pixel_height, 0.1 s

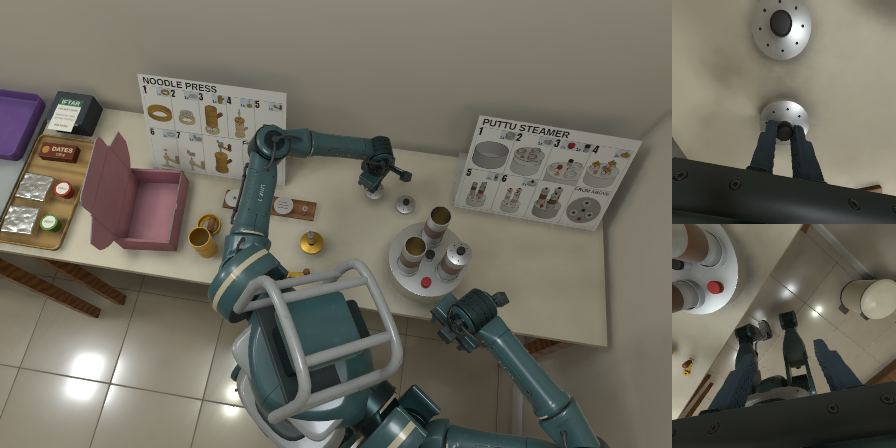R 238 1094 195, -1 100 0, 65 1 -76, 67. L 109 1347 669, 0 100 0, -63 0 -78, 17. Base. Camera 1395, 0 93 38, 100 0 0

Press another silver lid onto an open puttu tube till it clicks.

R448331301 L376185090500506500483 B500500500
